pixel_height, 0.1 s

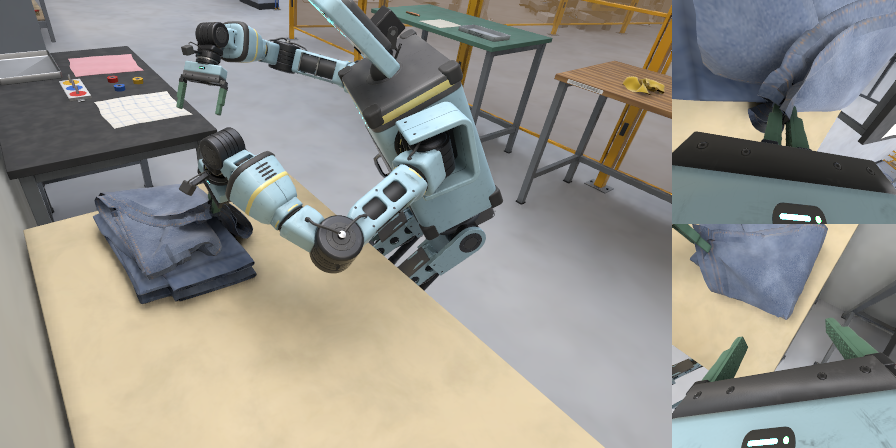R -362 505 1233, -14 83 -55, -97 -1 24, 110. L -258 620 905, -24 92 32, -56 -40 73, 7. Base. Camera 750, 4 59 81, 100 -6 0

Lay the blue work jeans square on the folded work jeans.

R198106245 L211207137506501505499 B500500500
